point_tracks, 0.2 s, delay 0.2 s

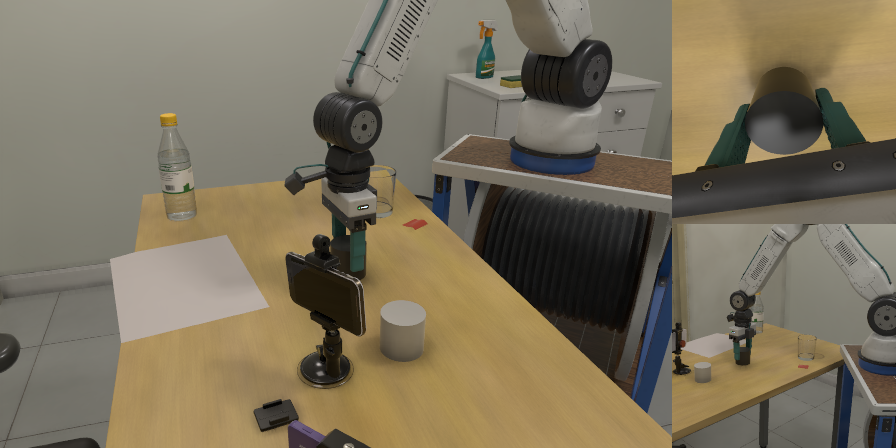R 20 50 911, 1 91 42, -39 -38 84, 60. Camera 470, -1 -91 -42
0: (346.8, 185.6, 0.860)
1: (357.2, 263.9, 0.877)
2: (337.7, 243.2, 0.944)

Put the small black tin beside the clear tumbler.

0: (346.7, 168.1, 0.848)
1: (355.9, 246.6, 0.869)
2: (338.7, 229.2, 0.928)
